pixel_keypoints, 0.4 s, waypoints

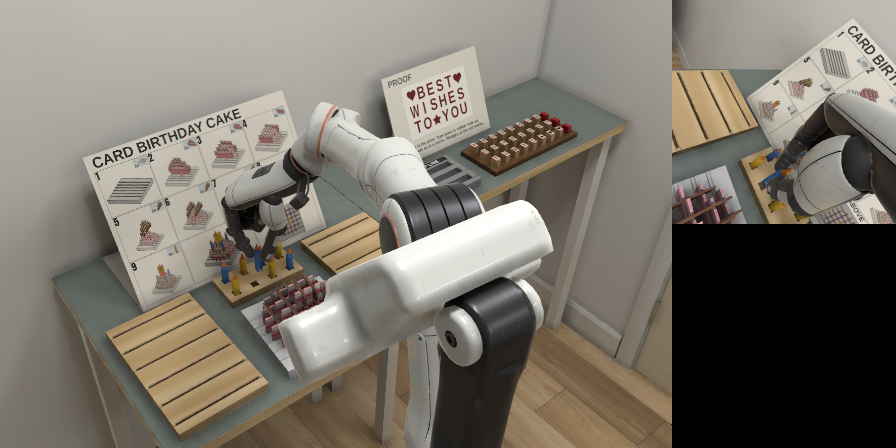R -141 47 1310, -1 78 62, -95 -20 24, 0, tips 22 52 177, 23 82 178, 9 63 95, -14 58 83, -30 58 75. Base. Camera 973, 0 -78 -62

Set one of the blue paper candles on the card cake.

R439458428449547431435543433t501507498i501493498m500501495r499501497l500501498 B500500500
